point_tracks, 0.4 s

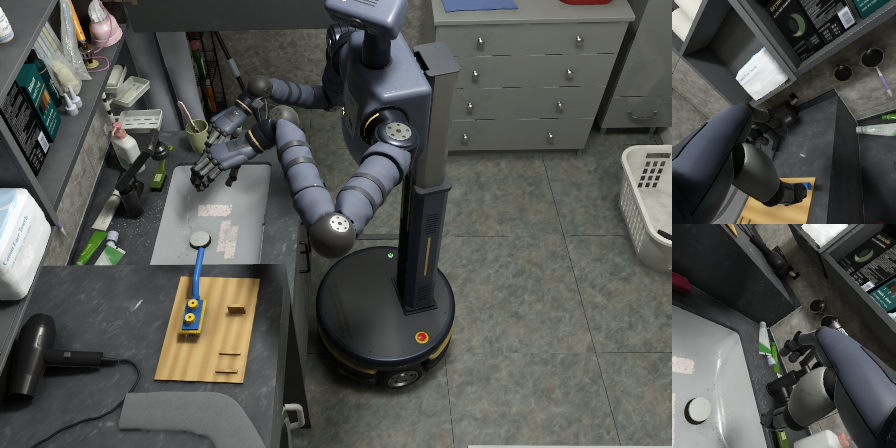R -346 -216 1901, -42 73 54, -49 32 -81, 72, tips 15 3 124, 24 90 125, 6 90 125, -10 40 66, -21 39 60. L -289 -101 1504, -39 72 57, 83 1 56, 66, tips 15 -6 124, 21 -87 125, 4 -87 125, -13 -87 122, -27 -89 109. Base. Camera 2323, -3 -64 -77
0: (232.1, 117.1, 1.836)
1: (228.2, 146.7, 1.939)
2: (208.5, 153.8, 1.864)
3: (0.015, 0.003, 0.124)
4: (0.024, 0.090, 0.125)
5: (0.006, 0.090, 0.125)
6: (-0.010, 0.040, 0.066)
7: (-0.021, 0.039, 0.060)
10: (227.2, 139.3, 1.435)
11: (229.0, 180.6, 1.528)
12: (194.5, 179.0, 1.480)
13: (0.015, -0.006, 0.124)
14: (0.021, -0.087, 0.125)
15: (0.004, -0.087, 0.125)
16: (-0.013, -0.087, 0.122)
17: (-0.027, -0.089, 0.109)
base: (0.000, 0.000, 0.000)

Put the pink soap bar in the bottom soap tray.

0: (232.1, 117.1, 1.836)
1: (228.2, 146.7, 1.938)
2: (208.5, 153.7, 1.864)
4: (0.024, 0.091, 0.125)
5: (0.006, 0.091, 0.125)
10: (227.4, 139.3, 1.435)
11: (229.1, 180.6, 1.528)
12: (194.7, 178.9, 1.480)
16: (-0.013, -0.088, 0.122)
base: (0.000, 0.000, 0.223)
